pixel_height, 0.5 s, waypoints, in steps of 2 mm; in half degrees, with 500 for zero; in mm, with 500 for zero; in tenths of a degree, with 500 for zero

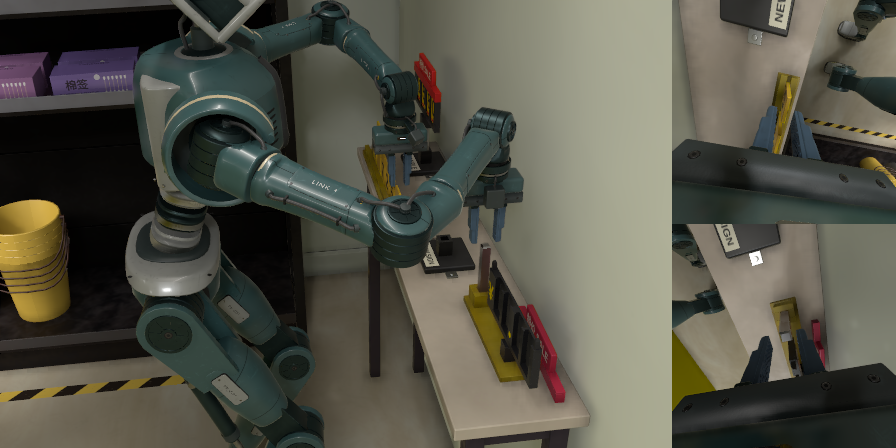R 248 737 1236, 0 100 0, 99 0 11, 32. L 114 777 1546, 1 100 0, -99 1 -11, 20. Base. Camera 1674, -1 50 87, 100 3 0

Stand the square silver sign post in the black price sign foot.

R483270430500499500500 L397188438 B500500500
